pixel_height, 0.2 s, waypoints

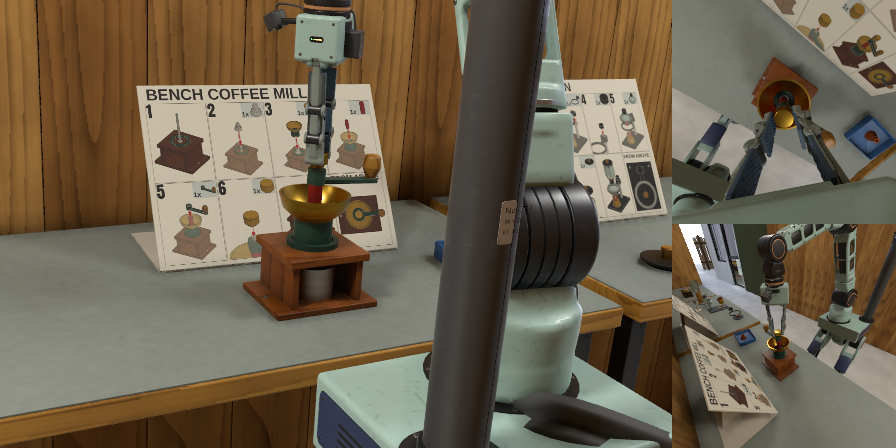R -6 276 1209, 0 100 0, 23 0 97, 29. Base. Camera 506, 2 31 95, 100 -7 0

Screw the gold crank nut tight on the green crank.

R317145231500556500490 B500500500
